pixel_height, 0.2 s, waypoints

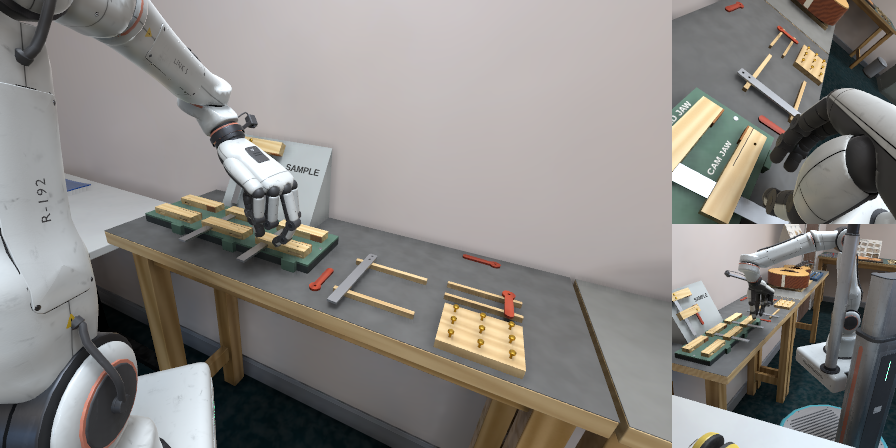R -120 311 612, -2 100 0, 89 1 -45, 32, tips 21 40 176, 34 93 178, 9 93 178, -14 57 93, -30 55 85. Base. Camera 392, 3 42 91, 100 -6 0

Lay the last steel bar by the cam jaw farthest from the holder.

R298239079500501498500t500500500i500500500m500499500r500500500l500500500 B500500500
